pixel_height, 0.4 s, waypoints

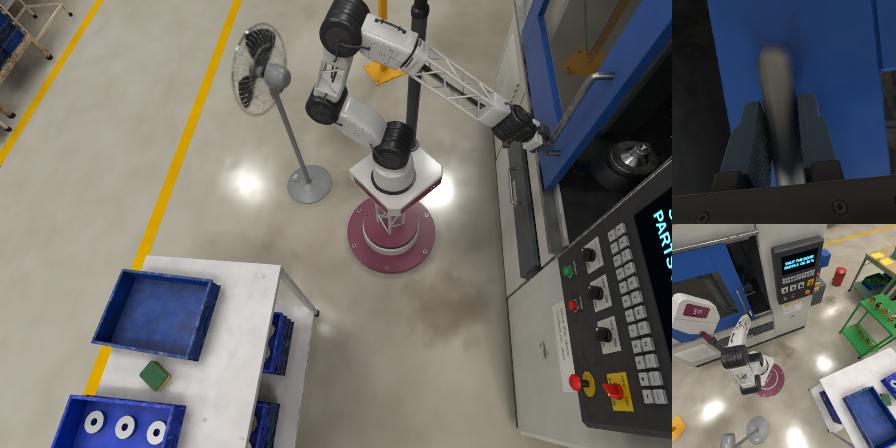R 608 1107 809, 82 56 -12, 15 0 99, 22. Camera 1305, -12 89 44, 99 14 0

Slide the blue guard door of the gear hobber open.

R542108198500498500479
